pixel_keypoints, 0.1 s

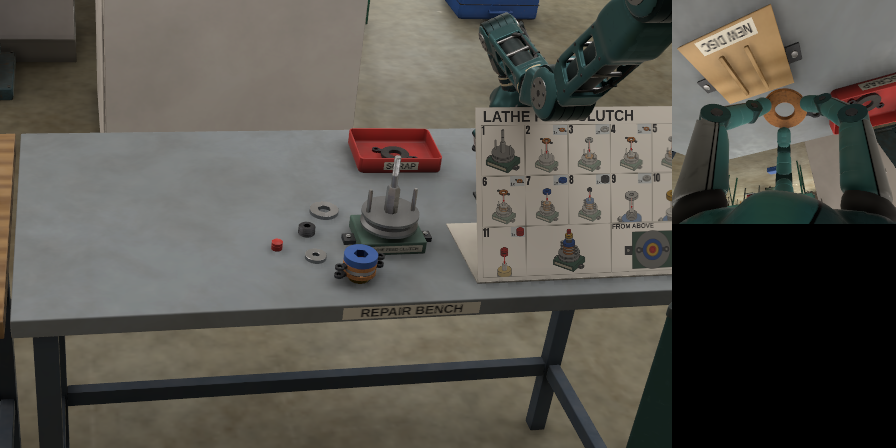R 317 -148 2177, -16 68 71, -77 -54 34, 41, tips 0 -26 151, 27 15 152, -26 15 152. Base. Camera 1087, 9 -84 -53

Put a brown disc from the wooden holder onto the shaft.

R669312499660388502643366500t500517492i474485487m525485486 B500500500
